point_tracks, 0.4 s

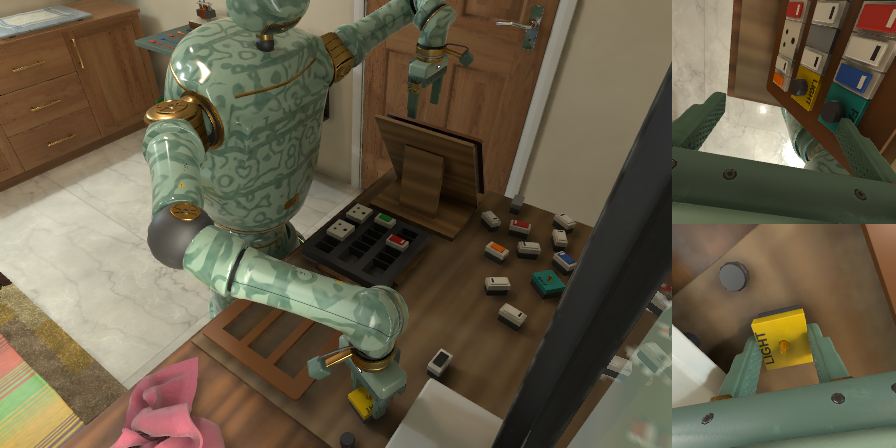R 54 286 743, 1 77 64, -55 -53 65, 45. L 218 -291 1117, 1 77 64, -59 52 -62, 110. Base. Camera 740, -1 -77 -64
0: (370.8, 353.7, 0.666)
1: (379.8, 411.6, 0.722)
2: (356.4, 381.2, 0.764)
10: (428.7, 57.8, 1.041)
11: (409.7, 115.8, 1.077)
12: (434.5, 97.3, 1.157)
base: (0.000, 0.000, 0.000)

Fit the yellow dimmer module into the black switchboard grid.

0: (371.4, 344.3, 0.655)
1: (378.6, 401.3, 0.714)
2: (358.3, 375.6, 0.749)
10: (428.6, 57.8, 1.041)
11: (409.7, 115.8, 1.077)
12: (434.5, 97.3, 1.157)
